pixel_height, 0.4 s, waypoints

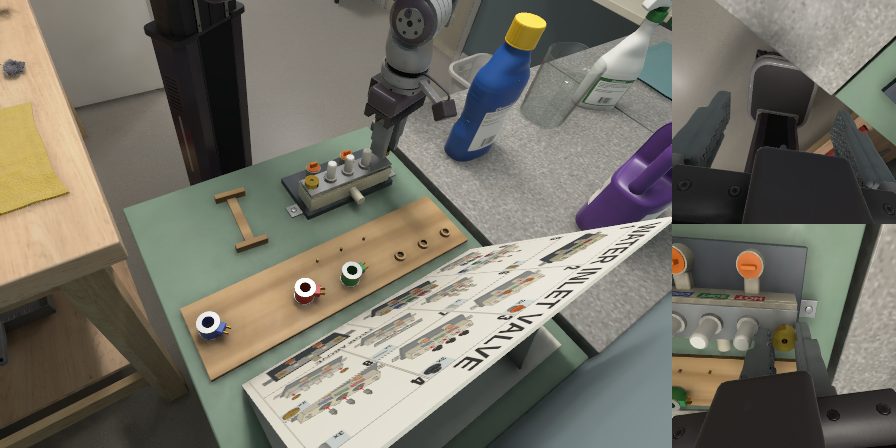R 135 450 523, 0 100 0, 68 0 73, 22. L 227 350 749, 0 100 0, -49 0 -87, 94. Base. Camera 536, 9 79 60, 99 -11 0

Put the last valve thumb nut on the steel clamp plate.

R382148075500513500478 L433028186 B500500501
